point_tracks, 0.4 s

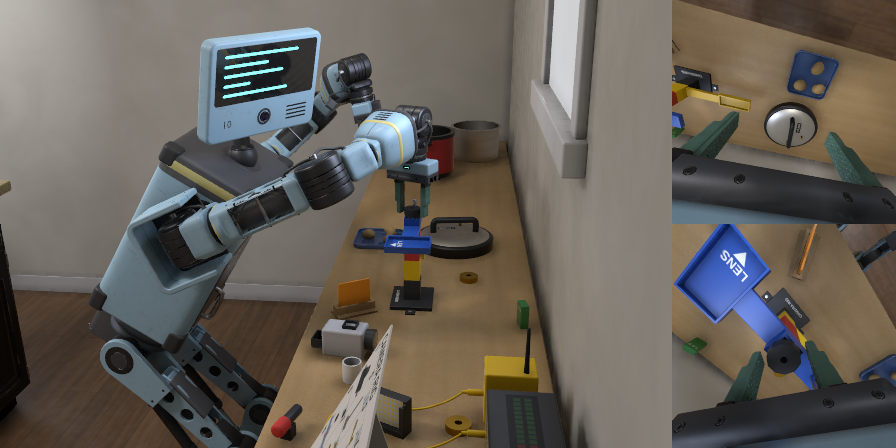R 178 -34 1766, 4 94 33, -79 -18 58, 53. L 98 -216 2059, 24 93 28, 16 -32 93, 110. Base. Camera 792, -3 -94 -33
0: (411.3, 158.3, 1.726)
1: (425.0, 211.0, 1.744)
2: (398.1, 205.8, 1.787)
10: (361.2, 100.3, 2.025)
11: (373.9, 138.2, 2.120)
12: (368.4, 149.0, 1.998)
base: (0.000, 0.000, 0.000)

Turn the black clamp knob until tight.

0: (411.3, 158.3, 1.726)
1: (426.5, 206.9, 1.772)
2: (396.1, 209.9, 1.759)
